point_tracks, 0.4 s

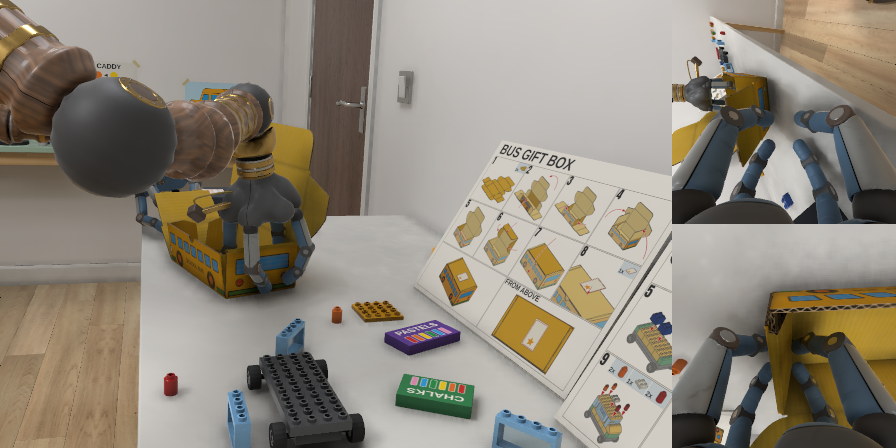R -110 86 1101, 9 92 38, 21 -39 90, 42, tips 0 -33 177, 26 1 176, 1 28 176, -29 -1 176. L -340 -16 1382, 43 70 -56, -82 57 8, 47, tips 0 33 179, 33 0 179, 0 -33 179, -33 0 179. Base. Camera 371, 6 -97 -23
0: (260.4, 207.8, 1.056)
1: (264.3, 282.5, 1.073)
2: (275.3, 265.7, 1.129)
3: (0.000, -0.033, 0.177)
4: (0.026, 0.001, 0.176)
5: (0.001, 0.028, 0.176)
6: (-0.029, -0.001, 0.176)
10: (158.8, 177.8, 1.449)
11: (162.2, 224.4, 1.385)
12: (187.3, 206.5, 1.379)
13: (0.000, 0.033, 0.179)
14: (0.033, 0.000, 0.179)
15: (0.000, -0.033, 0.179)
16: (-0.033, 0.000, 0.179)
base: (0.000, 0.000, 0.000)

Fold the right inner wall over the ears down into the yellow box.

0: (260.6, 208.0, 1.056)
1: (263.8, 283.8, 1.070)
2: (276.1, 265.0, 1.132)
3: (0.000, -0.034, 0.179)
4: (0.037, 0.000, 0.180)
5: (0.000, 0.035, 0.179)
6: (-0.033, 0.000, 0.178)
10: (158.8, 178.0, 1.449)
11: (162.2, 224.5, 1.385)
12: (187.4, 206.6, 1.379)
16: (-0.034, 0.000, 0.180)
base: (0.000, 0.000, -0.001)
